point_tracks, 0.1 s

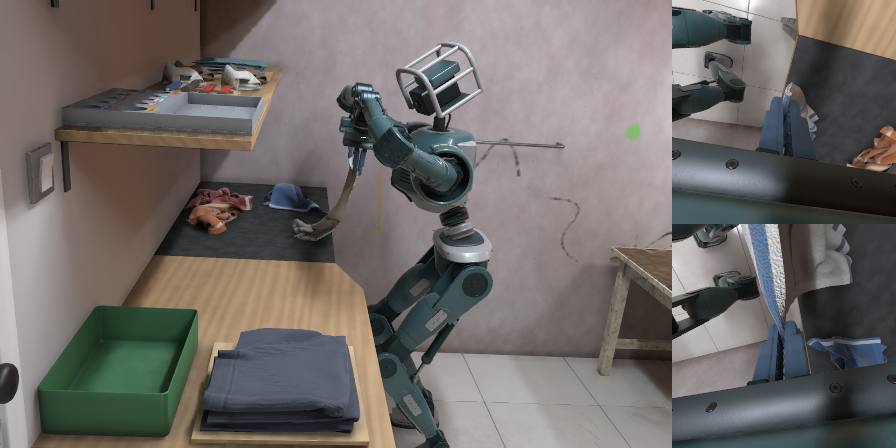R 54 -232 2144, -16 94 30, -99 -13 -10, 4. L 64 -160 1917, -15 94 30, -99 -13 -9, 4. Base. Camera 1516, 6 -95 -31
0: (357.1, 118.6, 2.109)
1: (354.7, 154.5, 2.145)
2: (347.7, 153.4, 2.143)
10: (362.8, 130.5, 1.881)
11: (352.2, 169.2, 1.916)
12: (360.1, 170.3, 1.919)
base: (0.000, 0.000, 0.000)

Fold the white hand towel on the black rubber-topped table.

0: (358.6, 118.6, 2.109)
1: (355.7, 154.4, 2.145)
2: (349.9, 153.6, 2.143)
10: (364.5, 130.5, 1.882)
11: (354.8, 169.4, 1.917)
12: (361.3, 170.3, 1.919)
